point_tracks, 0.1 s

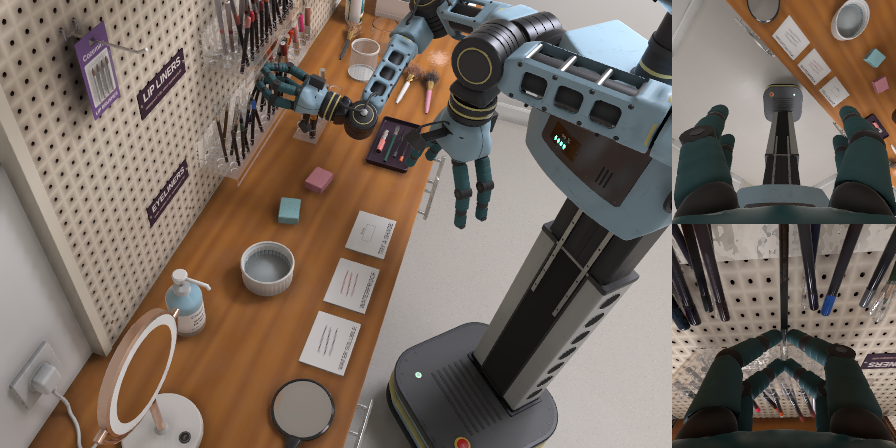R -147 -311 1217, -91 -42 0, -31 67 -67, 4, tips 19 -10 131, 19 10 131, -19 6 130, -19 -6 130. L 161 -58 851, -9 65 76, -45 -70 55, 112, tips 19 66 131, 19 -66 131, -19 -66 131, -19 66 131. Camera 1009, 9 -65 -76
0: (316.7, 99.5, 1.218)
1: (267.3, 72.6, 1.225)
2: (262.9, 78.3, 1.209)
3: (0.019, -0.010, 0.131)
4: (0.019, 0.010, 0.131)
5: (-0.019, 0.006, 0.130)
6: (-0.019, -0.006, 0.130)
10: (465.2, 120.1, 0.760)
11: (420.4, 155.4, 0.887)
12: (470.3, 214.8, 0.815)
13: (0.019, 0.066, 0.131)
14: (0.019, -0.066, 0.131)
15: (-0.019, -0.066, 0.131)
16: (-0.019, 0.066, 0.131)

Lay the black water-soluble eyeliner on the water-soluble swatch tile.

0: (322.9, 104.2, 1.221)
1: (274.9, 72.4, 1.214)
2: (271.3, 77.3, 1.201)
3: (0.019, -0.002, 0.128)
4: (0.019, -0.001, 0.126)
5: (-0.019, -0.003, 0.126)
6: (-0.019, 0.003, 0.126)
10: (465.3, 120.0, 0.761)
11: (420.3, 155.3, 0.887)
12: (470.2, 214.7, 0.815)
